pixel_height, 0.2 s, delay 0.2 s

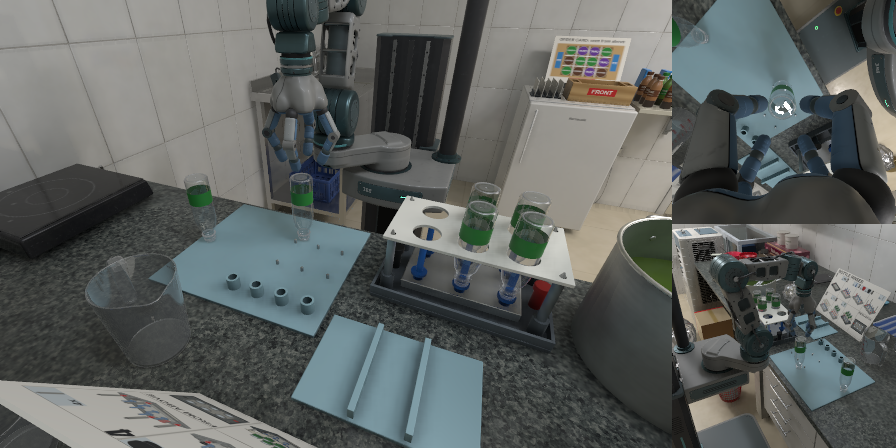R -69 261 664, 1 100 0, 98 -1 -21, 64, tips 0 -42 158, 41 0 157, 0 42 157, -41 0 157. Base. Camera 484, 1 55 84, 100 -1 0

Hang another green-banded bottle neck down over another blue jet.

R299162205500501501501t500500500i500500500m500499500r500500500 B500500500
